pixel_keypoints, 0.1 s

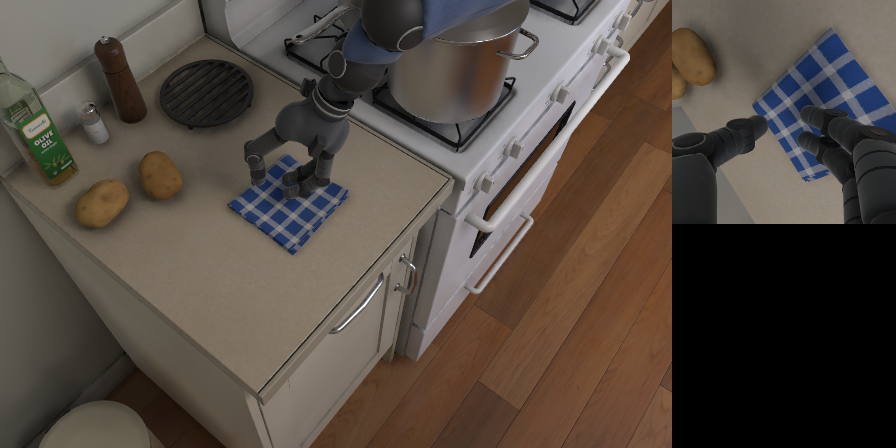R -97 -73 1009, -47 53 70, 87 18 45, 32, tips 0 -28 176, 15 26 178, -15 26 178. Camera 1768, 0 -56 -83

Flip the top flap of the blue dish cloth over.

R473371512425434510456445512t500500500i500500500m500500500
